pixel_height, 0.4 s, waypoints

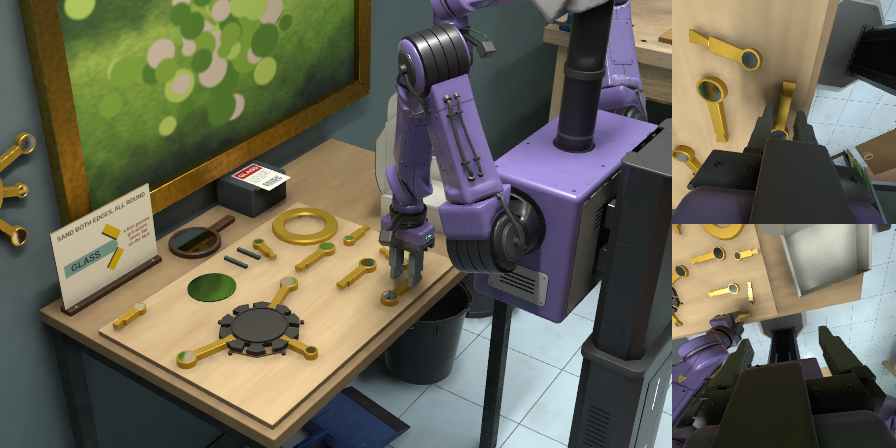R 210 701 1616, 0 100 0, 62 0 78, 94. L 129 987 1443, 0 100 0, 76 0 -65, 32. Base. Camera 1035, 0 52 86, 100 1 0

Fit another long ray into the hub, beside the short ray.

R446102333 L404282028500499500500 B500500500
